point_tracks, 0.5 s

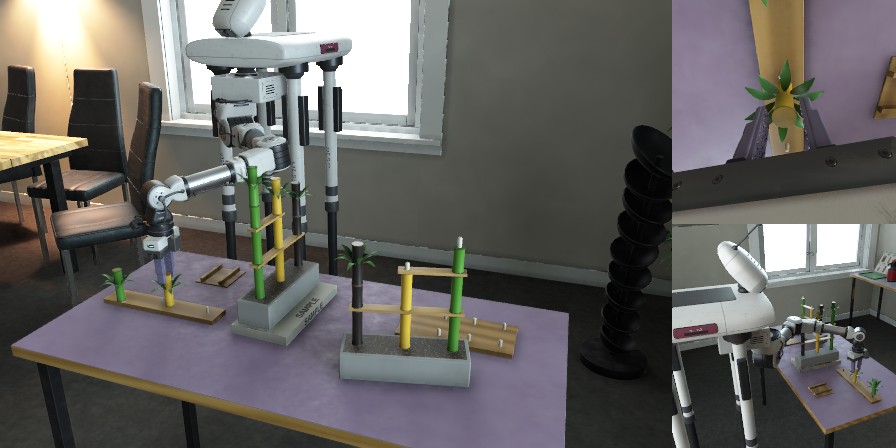R -450 136 1542, 1 94 35, 21 -34 92, 35. Base. Camera 761, -1 -94 -35
0: (160.0, 232.2, 1.500)
1: (160.1, 278.9, 1.516)
2: (170.1, 270.0, 1.567)
base: (0.000, 0.000, 0.000)

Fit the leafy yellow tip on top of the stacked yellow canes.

0: (160.0, 232.1, 1.500)
1: (163.3, 276.0, 1.532)
2: (167.0, 272.7, 1.551)
